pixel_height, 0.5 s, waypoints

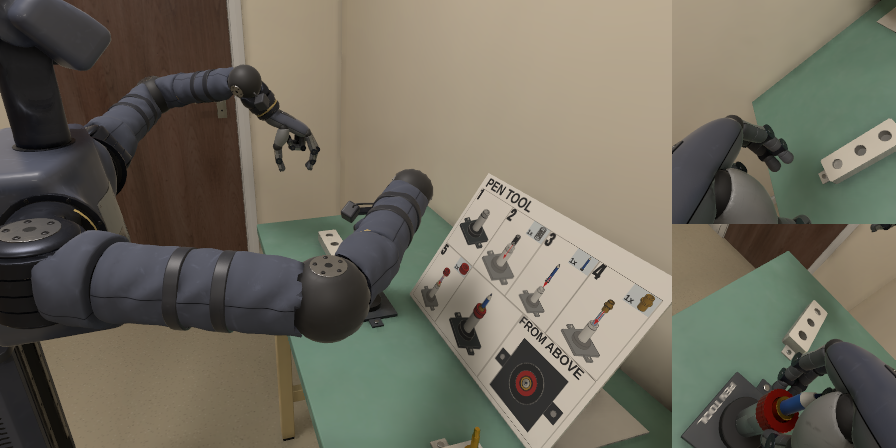R 66 469 791, 0 100 -1, -42 1 91, 32, tips 15 23 124, 24 70 126, 6 70 125, -9 40 63, -21 39 57. L -95 348 1066, 0 100 0, -95 0 -30, 50, tips 15 -14 124, 24 -79 126, 6 -79 125, -10 -40 66, -21 -39 59. Base. Camera 564, 0 43 90, 100 -1 0

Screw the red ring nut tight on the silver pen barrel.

R367266095501595500485t502519495i499488497m500491497r500500496l500500497 L295164217t500500499i500500500m500500501r500500499l500500500 B500500500
